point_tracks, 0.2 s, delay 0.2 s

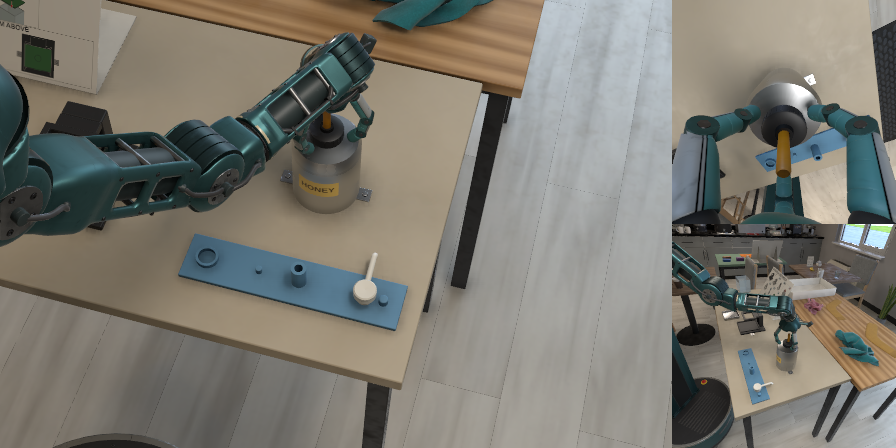R -15 -145 1715, -1 54 84, 32 80 -51, 64, tips 0 -40 153, 35 20 153, -35 20 153. Base. Camera 2275, 1 -54 -84
0: (325.7, 77.4, 1.614)
1: (316.8, 107.9, 1.737)
2: (334.2, 149.3, 1.694)
3: (0.000, -0.040, 0.153)
4: (0.035, 0.020, 0.153)
5: (-0.035, 0.020, 0.153)
base: (0.000, 0.000, 0.000)

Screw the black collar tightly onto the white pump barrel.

0: (326.0, 77.3, 1.614)
1: (319.2, 111.8, 1.732)
2: (332.3, 144.9, 1.698)
3: (0.000, -0.034, 0.152)
4: (0.031, 0.018, 0.152)
5: (-0.031, 0.018, 0.152)
